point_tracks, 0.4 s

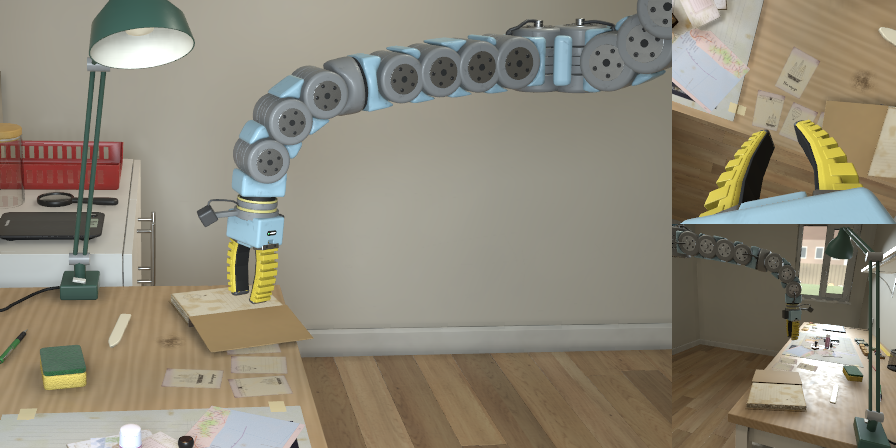R -138 112 1639, -10 97 23, -69 -23 68, 31. Base. Camera 741, 5 -95 -30
0: (254.6, 220.4, 1.612)
1: (258.6, 298.1, 1.622)
2: (238.2, 289.1, 1.657)
base: (0.000, 0.000, 0.000)

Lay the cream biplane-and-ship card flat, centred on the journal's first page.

0: (258.8, 271.3, 1.597)
1: (263.5, 349.2, 1.607)
2: (238.9, 340.6, 1.634)
